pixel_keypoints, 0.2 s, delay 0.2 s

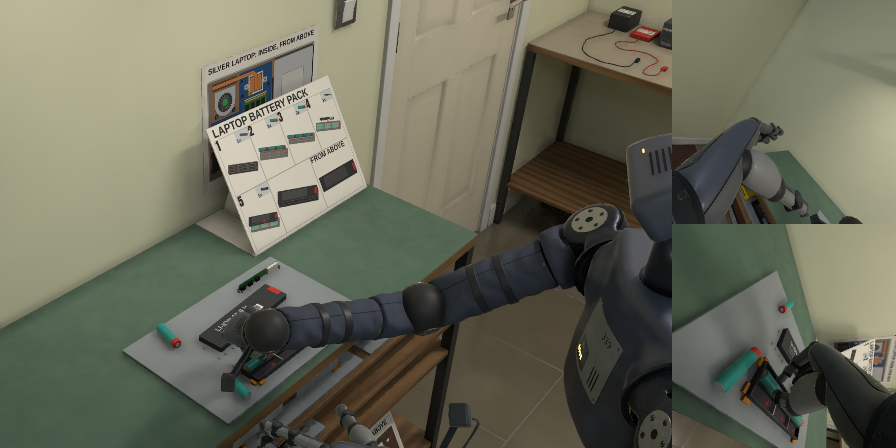R -147 240 1567, 28 49 83, -78 -38 49, 4, tips 15 33 124, 16 61 126, 6 43 74, -10 40 66, -22 39 60. L -37 250 1069, -59 -33 74, 79 -7 61, 96, tips 15 12 123, 21 -106 124, 4 -106 125, -13 -107 122, -28 -104 102. Camera 1113, 7 -83 -55

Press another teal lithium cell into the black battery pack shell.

R396659504424700504417693503t500501500i500498500m500500500r500499500l500500500 L528863500
